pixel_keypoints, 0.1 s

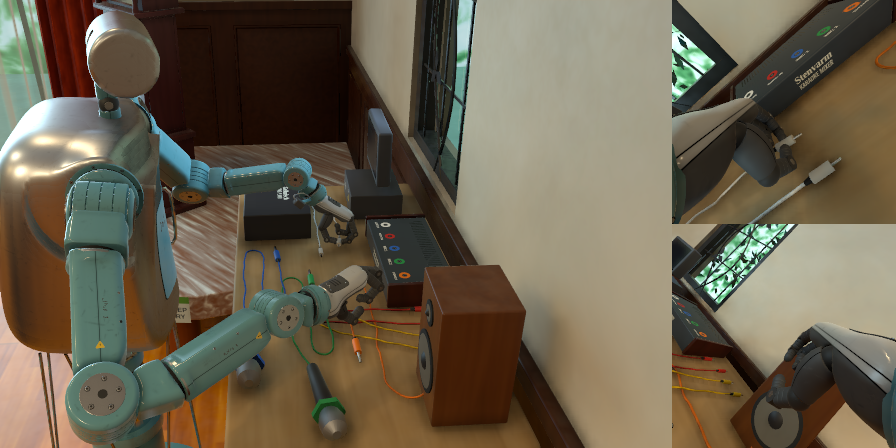R 63 143 1181, 53 48 70, 60 -79 9, 15, tips 17 26 106, 17 68 107, 6 43 74. L 9 56 1747, 1 94 35, -100 4 -7, 0, tips 17 -36 105, 19 -56 107, 6 -44 67. Base. Camera 862, 1 -89 -46

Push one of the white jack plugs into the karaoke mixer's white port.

R499575500t501501500i500500500m500500500 L501457484500518494507518493t503482490i503517489m500500499
